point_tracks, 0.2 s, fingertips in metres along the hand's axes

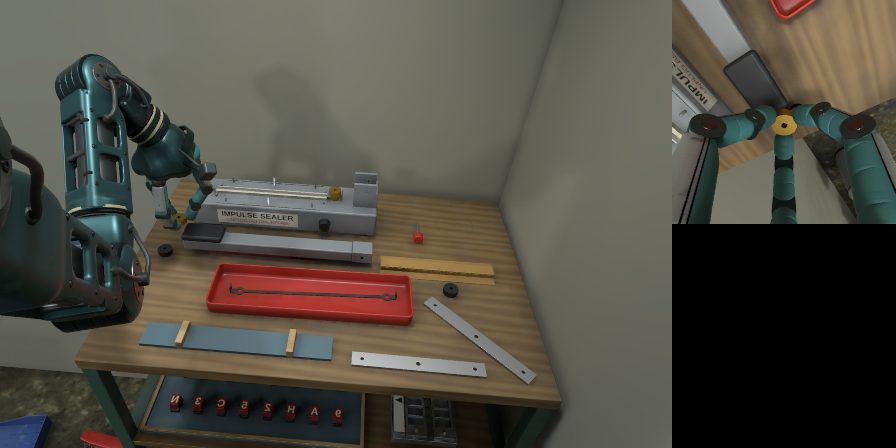R -260 -15 772, -4 78 63, -90 25 -36, 18, tips 0 -17 152, 16 9 152, -15 9 153. Base. Camera 574, 4 -78 -63
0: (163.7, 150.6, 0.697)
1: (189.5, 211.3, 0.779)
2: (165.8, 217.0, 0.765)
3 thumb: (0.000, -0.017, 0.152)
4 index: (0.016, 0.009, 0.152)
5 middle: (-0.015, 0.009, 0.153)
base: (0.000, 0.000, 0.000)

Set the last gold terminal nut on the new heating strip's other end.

0: (173.6, 129.0, 0.723)
1: (193.6, 191.2, 0.802)
2: (179.7, 193.2, 0.796)
3 thumb: (0.000, -0.013, 0.150)
4 index: (0.011, 0.007, 0.151)
5 middle: (-0.010, 0.006, 0.150)
